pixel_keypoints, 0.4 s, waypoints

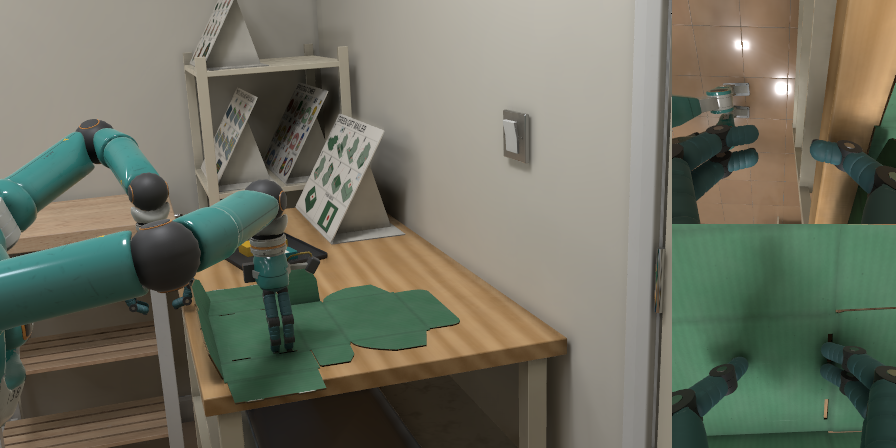R -100 189 1383, 8 97 25, 24 22 -95, 70, tips 0 -44 144, 12 43 145, -12 43 145. L -338 167 1564, 5 97 24, 97 -10 21, 44, tips 0 31 129, 12 -30 131, -12 -30 131. Base. Camera 539, -6 -97 -25

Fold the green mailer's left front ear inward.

R435577501437663500446690504t500501500i500500500m500497502 L349521497373607497337613496t500500500i500500500m500500501
